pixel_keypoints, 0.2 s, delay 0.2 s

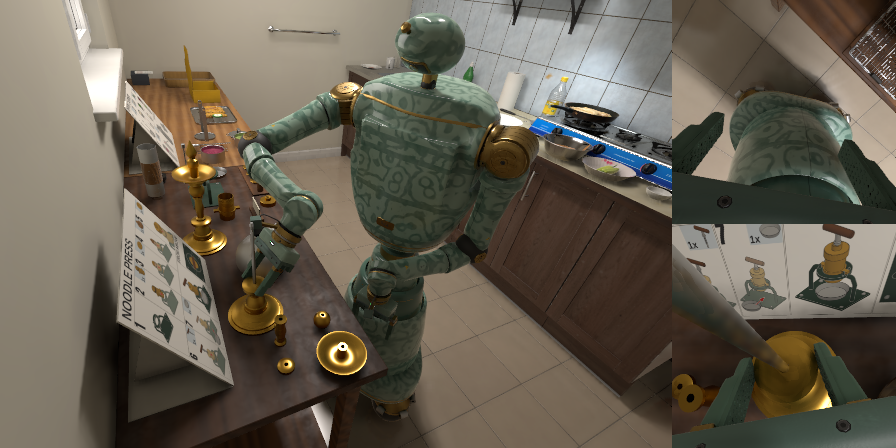R -193 138 826, -57 82 10, -60 -49 63, 57. L 109 311 1079, -9 82 56, -79 -40 46, 110. Base. Camera 1501, 9 -82 -56

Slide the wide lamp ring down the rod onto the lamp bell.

R446533513425606517412580509 L540608500 B500500500
